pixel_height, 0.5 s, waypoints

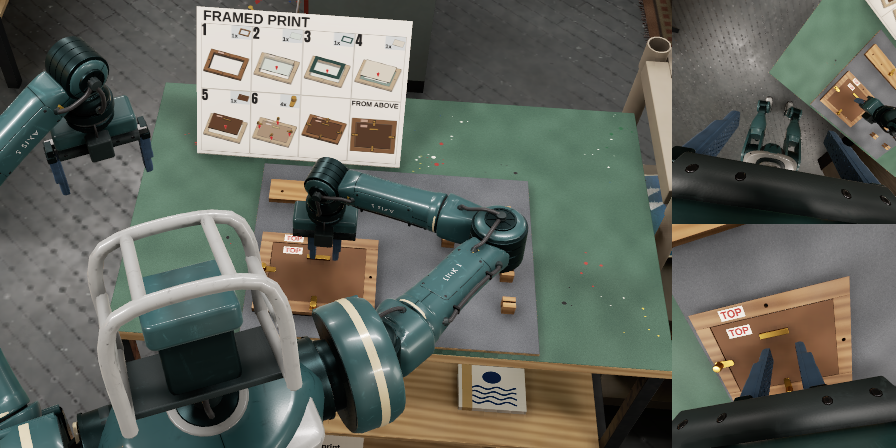R 11 1416 979, -1 100 0, 100 1 -8, 30. L -306 1043 853, 0 100 0, 93 0 38, 110. Base. Camera 1484, 2 80 59, 100 -2 0

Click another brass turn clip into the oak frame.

R342182062500499499500 L105172441 B500500500
